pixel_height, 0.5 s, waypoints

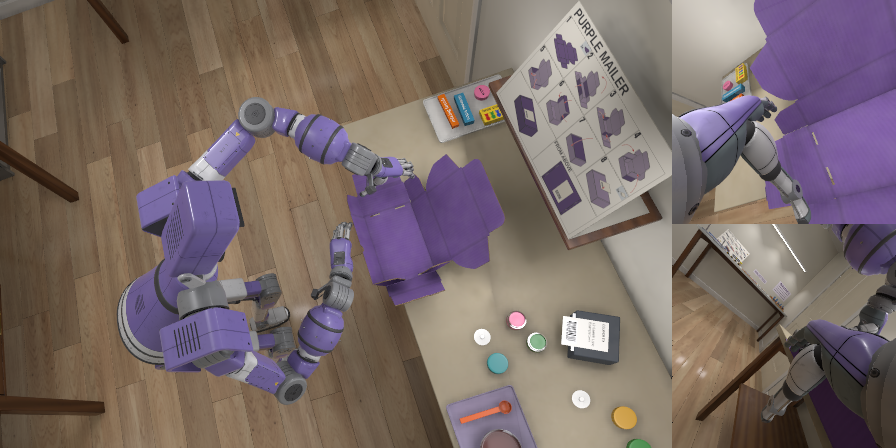R -220 1589 515, 15 85 51, -10 -50 86, 96, tips 15 -12 123, 21 105 124, 4 106 125, -12 107 121. L -79 1484 657, -19 98 -9, -88 -21 -42, 96, tips 16 34 109, 21 -128 110, 4 -125 112, -13 -125 109. Base. Camera 1599, -15 93 34, 99 15 0

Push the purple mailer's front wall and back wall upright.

R345242011500501500500t500500500i500500500m500501499r500500501 L389186103t499502498i500498497m500495497r500495495
